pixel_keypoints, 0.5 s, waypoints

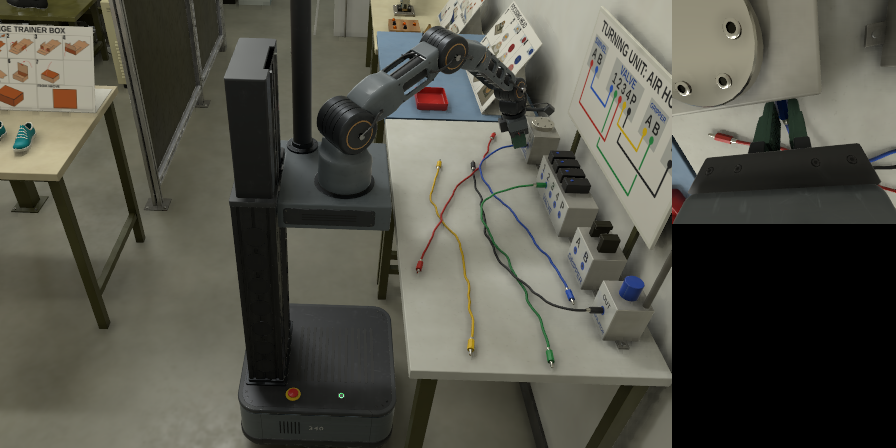R 568 -256 1807, 32 74 59, -1 63 -78, 13. Base. Camera 1843, 3 -77 -63

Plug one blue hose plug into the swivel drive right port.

R680328500685374497687379503 B500500500
